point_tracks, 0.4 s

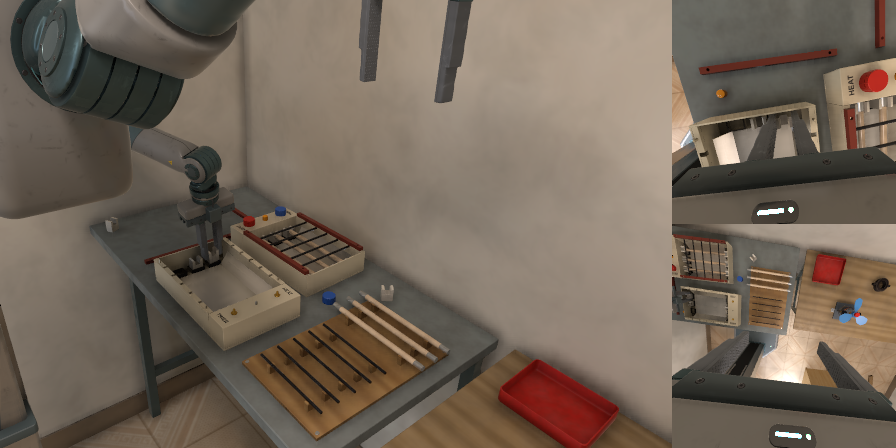R 91 -192 701, -5 89 45, 65 37 -66, 128. L -323 71 1348, -5 80 60, 76 -35 54, 27. Base. Camera 725, 5 -89 -45
0: (413.6, -16.9, 0.647)
1: (365.1, 70.9, 0.750)
2: (446.1, 92.2, 0.652)
10: (206.4, 212.6, 1.277)
11: (218.7, 246.8, 1.361)
12: (202.5, 253.7, 1.335)
base: (0.000, 0.000, 0.000)

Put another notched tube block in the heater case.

10: (207.5, 211.2, 1.295)
11: (214.1, 251.2, 1.358)
12: (207.2, 253.5, 1.346)
